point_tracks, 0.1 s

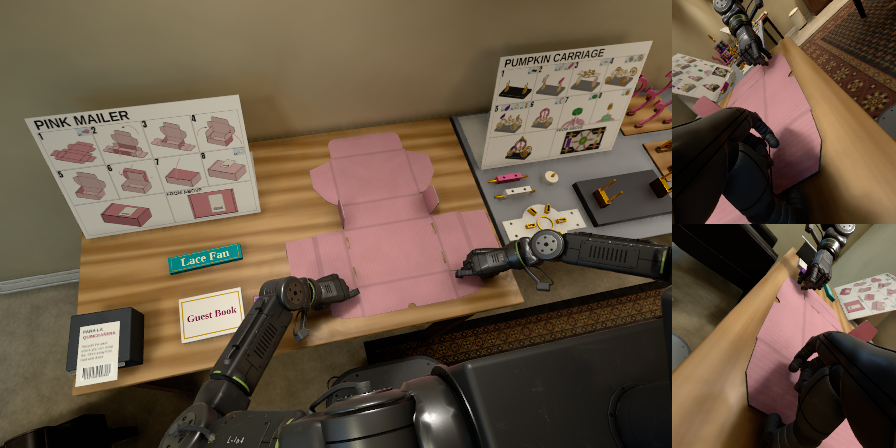R 332 132 984, -20 43 88, -98 -3 -20, 30, tips 12 10 91, 13 69 91, 5 37 62, -8 34 56, -18 33 50. L 3 183 937, 7 38 92, -94 34 -7, 31, tips 13 -9 91, 13 -69 91, 6 -37 63, -9 -33 55, -18 -33 50. Base. Camera 925, 6 -43 -90
0: (495.9, 259.3, 0.879)
1: (478.4, 276.4, 0.989)
2: (459.9, 276.4, 0.979)
3: (0.012, 0.010, 0.091)
4: (0.013, 0.069, 0.091)
5: (0.005, 0.037, 0.062)
6: (-0.008, 0.034, 0.056)
7: (-0.018, 0.033, 0.050)
10: (332.6, 289.2, 0.826)
11: (326.0, 304.7, 0.935)
12: (346.5, 297.0, 0.939)
13: (0.013, -0.009, 0.091)
14: (0.013, -0.069, 0.091)
15: (0.006, -0.037, 0.063)
16: (-0.009, -0.033, 0.055)
17: (-0.018, -0.033, 0.050)
base: (0.000, 0.000, 0.000)

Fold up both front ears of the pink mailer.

0: (491.7, 260.5, 0.879)
1: (474.8, 277.4, 0.989)
2: (456.0, 277.5, 0.979)
5: (0.005, 0.037, 0.063)
10: (336.8, 288.5, 0.829)
11: (329.8, 304.1, 0.938)
12: (350.2, 296.4, 0.942)
13: (0.012, -0.009, 0.090)
14: (0.013, -0.070, 0.091)
16: (-0.009, -0.034, 0.056)
